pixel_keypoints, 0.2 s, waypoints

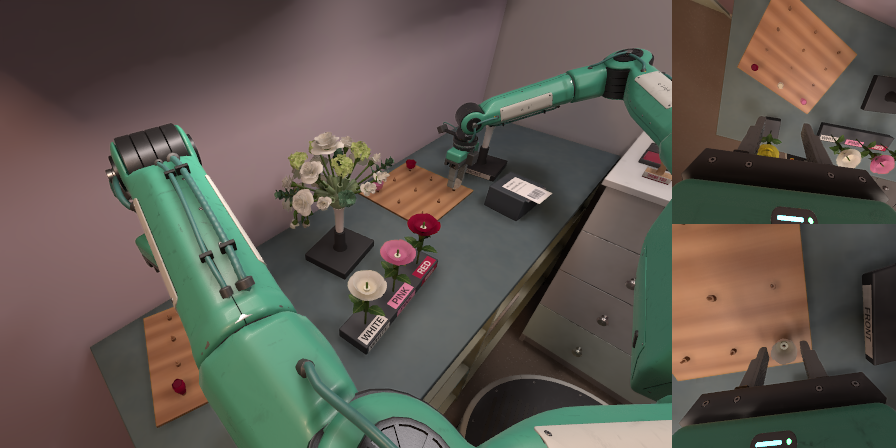R 386 -141 1123, 3 75 66, 72 -47 51, 46. L -192 87 524, 3 75 66, 61 -54 58, 53. Base. Camera 687, -3 -76 -65

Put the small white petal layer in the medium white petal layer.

R626383501613438505621429497 L347496500 B500500500
